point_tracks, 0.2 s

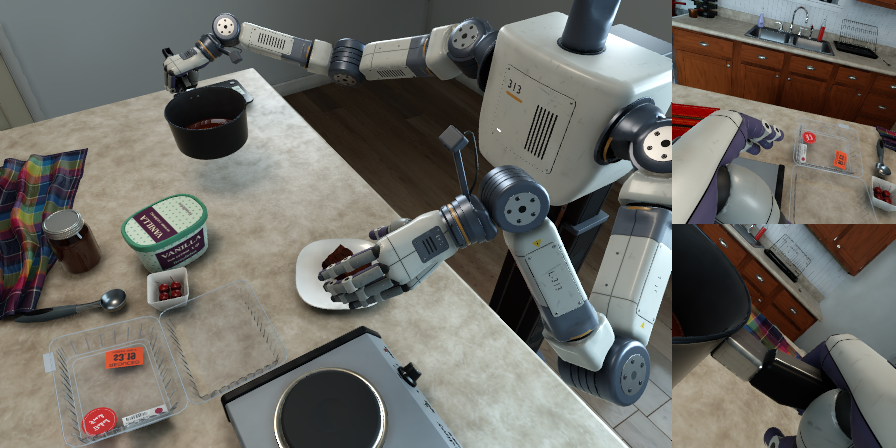R -417 -323 1280, -36 77 52, -75 9 -65, 0, tips 11 22 123, 20 36 72, 6 38 67, -9 34 62, -17 25 91. L 24 44 685, -65 19 73, 59 -48 65, 96, tips 15 12 123, 21 -106 124, 4 -106 125, -13 -107 122, -28 -104 102. Base. Camera 815, 0 -72 -69
0: (184.0, 54.8, 1.217)
1: (178.6, 99.0, 1.287)
2: (171.1, 98.4, 1.274)
3: (0.011, 0.022, 0.123)
4: (0.020, 0.036, 0.072)
5: (0.006, 0.038, 0.067)
6: (-0.009, 0.034, 0.062)
7: (-0.017, 0.025, 0.091)
10: (419.6, 239.9, 0.597)
11: (374.8, 233.8, 0.723)
12: (327.7, 277.6, 0.647)
13: (0.015, 0.012, 0.123)
14: (0.021, -0.106, 0.124)
15: (0.004, -0.106, 0.125)
16: (-0.013, -0.107, 0.122)
17: (-0.028, -0.104, 0.102)
base: (0.000, 0.000, 0.000)

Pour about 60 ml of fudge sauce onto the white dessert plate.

0: (184.2, 53.0, 1.215)
1: (179.6, 97.9, 1.284)
2: (171.7, 97.3, 1.270)
3: (0.012, 0.022, 0.122)
4: (0.020, 0.036, 0.069)
5: (0.006, 0.039, 0.061)
6: (-0.008, 0.036, 0.055)
7: (-0.016, 0.025, 0.091)
10: (420.9, 239.9, 0.597)
11: (375.8, 233.8, 0.722)
12: (328.8, 277.6, 0.647)
